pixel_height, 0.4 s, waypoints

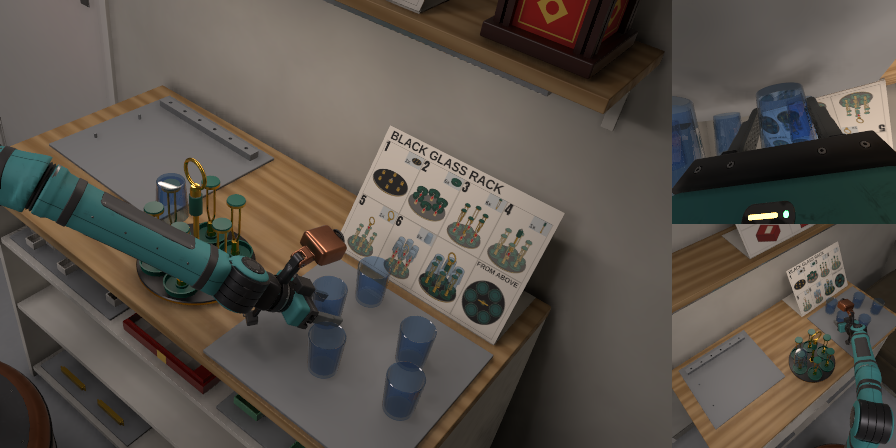R 96 1026 987, 76 55 34, -41 0 91, 62. Base. Camera 1064, 7 63 77, 99 -11 0

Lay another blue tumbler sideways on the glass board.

R316295059487488527489 B500500500
